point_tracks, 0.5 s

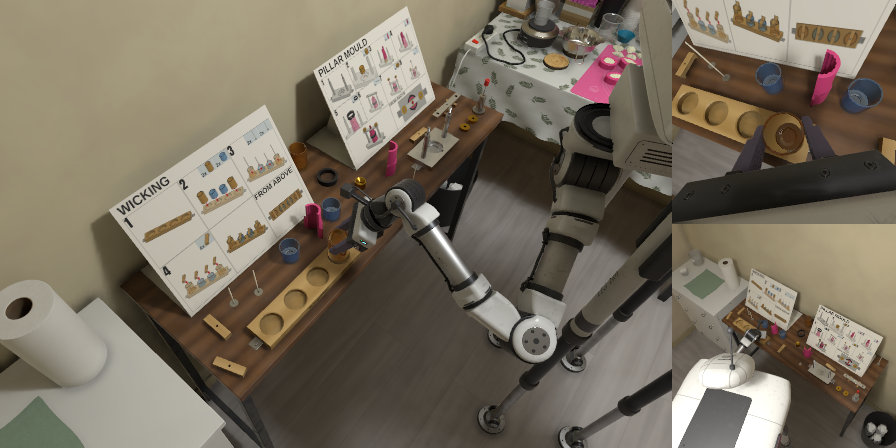R 4 37 1085, -60 40 69, 17 -78 60, 49. Base. Camera 961, 0 -61 -79
0: (370.4, 218.1, 1.002)
1: (333.9, 251.0, 1.065)
2: (339.0, 227.4, 1.106)
base: (0.000, 0.000, 0.000)

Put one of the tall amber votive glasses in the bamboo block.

0: (370.2, 222.9, 1.017)
1: (334.4, 253.3, 1.082)
2: (338.7, 233.2, 1.117)
